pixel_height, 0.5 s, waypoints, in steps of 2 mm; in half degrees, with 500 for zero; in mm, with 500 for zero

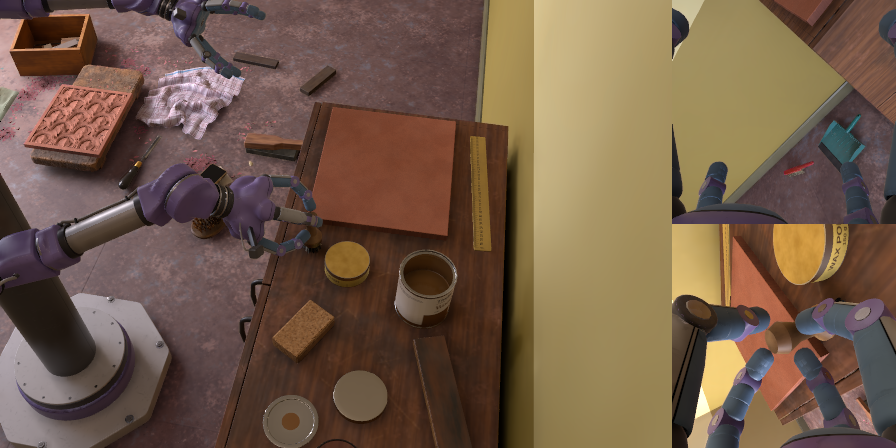R -48 1066 836, 78 58 23, -59 58 56, 39, tips 0 -31 178, 28 0 177, 0 28 177, -28 0 177. L -216 1058 1382, 91 32 -26, -29 6 -95, 195, tips 0 110 179, 110 0 179, 0 -110 179, -110 0 179. Camera 1960, 1 79 61, 100 -1 0

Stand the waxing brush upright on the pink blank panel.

R306220445500500500499t500502501i501500502m500501502r499500502 L242042451500500500500
